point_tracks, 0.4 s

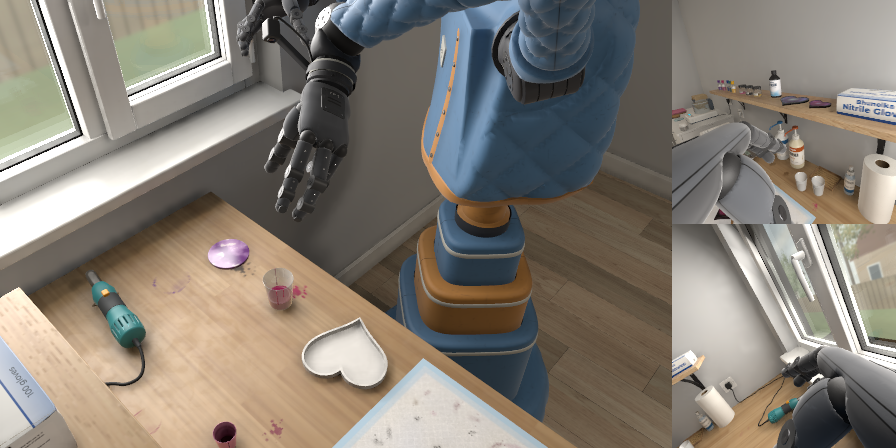R -118 -353 1169, 3 92 -38, -100 2 -4, 96, tips 17 -13 122, 29 106 124, 6 107 125, -18 107 121. L -68 -50 775, -48 82 32, -29 -49 82, 96, tips 17 13 122, 29 -106 124, 6 -107 125, -13 -40 67. Camera 1700, -1 -74 -67
0: (274.0, -10.7, 1.215)
1: (303.9, 38.1, 1.171)
2: (242.9, 38.5, 1.167)
3: (0.017, -0.013, 0.122)
4: (0.029, 0.106, 0.124)
5: (0.006, 0.107, 0.125)
6: (-0.018, 0.107, 0.121)
10: (326.6, 99.6, 0.737)
11: (271.8, 164.3, 0.823)
12: (292.1, 204.5, 0.727)
13: (0.017, 0.013, 0.122)
14: (0.029, -0.106, 0.124)
15: (0.006, -0.107, 0.125)
16: (-0.013, -0.040, 0.067)

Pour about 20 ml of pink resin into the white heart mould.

0: (272.5, -24.0, 1.198)
1: (302.7, 25.1, 1.154)
2: (240.9, 25.3, 1.150)
10: (325.1, 79.6, 0.719)
11: (270.1, 148.3, 0.805)
12: (290.4, 187.2, 0.709)
